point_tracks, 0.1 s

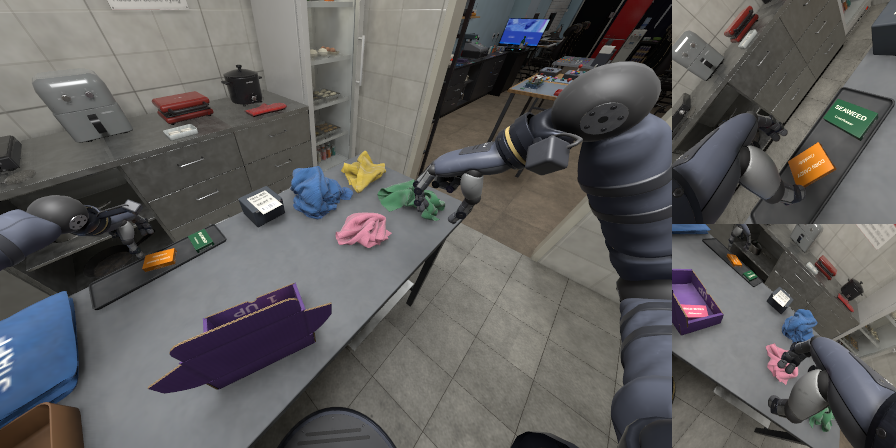R 188 -26 412, 0 72 70, -75 -46 47, 41, tips 15 19 124, 23 75 125, 6 75 125, -10 41 66, -21 39 59. L -544 50 631, -1 72 70, 36 65 -67, 76, tips 15 -1 124, 24 -92 125, 6 -92 126, -10 -40 66, -22 -39 59. Base. Camera 1415, 0 -72 -70
0: (463.2, 146.8, 0.329)
1: (453.9, 216.5, 0.398)
2: (421.8, 202.3, 0.426)
3: (0.015, 0.019, 0.124)
4: (0.023, 0.075, 0.125)
5: (0.006, 0.075, 0.125)
6: (-0.010, 0.041, 0.066)
7: (-0.021, 0.039, 0.059)
10: (112.5, 208.3, 0.547)
11: (137.9, 253.4, 0.599)
12: (145.4, 229.3, 0.663)
13: (0.015, -0.001, 0.124)
14: (0.024, -0.092, 0.125)
15: (0.006, -0.092, 0.126)
16: (-0.010, -0.040, 0.066)
17: (-0.022, -0.039, 0.059)
base: (0.000, 0.000, 0.000)

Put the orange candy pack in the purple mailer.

0: (462.9, 146.9, 0.329)
1: (453.8, 216.4, 0.398)
2: (421.6, 202.2, 0.427)
3: (0.015, 0.020, 0.124)
4: (0.023, 0.076, 0.125)
10: (117.3, 213.0, 0.559)
11: (141.9, 256.8, 0.611)
12: (148.6, 232.8, 0.675)
13: (0.015, -0.002, 0.124)
14: (0.024, -0.093, 0.125)
16: (-0.010, -0.041, 0.066)
17: (-0.021, -0.039, 0.060)
